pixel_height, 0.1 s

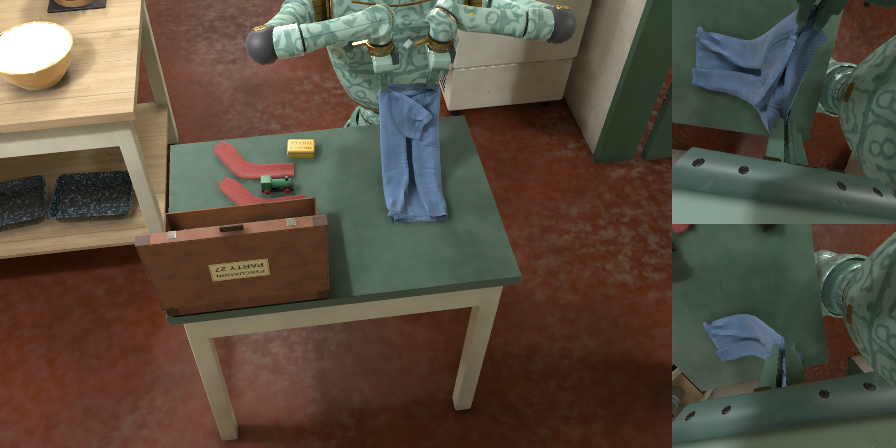R 103 1294 1559, 10 100 1, -7 0 100, 7. L 230 1294 1569, -10 99 0, -7 0 100, 3. Base. Camera 1542, -1 77 64, 100 2 0

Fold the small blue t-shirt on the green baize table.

R382080254500500500501 L429077254500500500498 B500500500
